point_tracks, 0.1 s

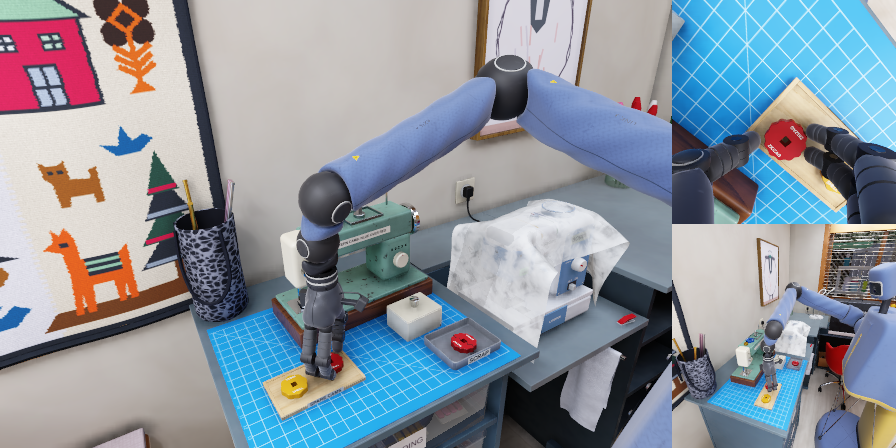R -12 271 842, 8 91 41, -36 41 -84, 53, tips 0 -40 176, 15 36 178, -15 36 178. Camera 1447, -7 -91 -40
0: (324.2, 307.2, 0.793)
1: (335.7, 344.1, 0.873)
2: (322.5, 368.4, 0.811)
3: (0.000, -0.040, 0.176)
4: (0.015, 0.036, 0.178)
5: (-0.015, 0.036, 0.178)

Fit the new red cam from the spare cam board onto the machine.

0: (324.5, 308.2, 0.795)
1: (334.1, 348.4, 0.866)
2: (324.3, 366.4, 0.819)
3: (0.000, -0.035, 0.176)
4: (0.015, 0.031, 0.178)
5: (-0.015, 0.031, 0.178)
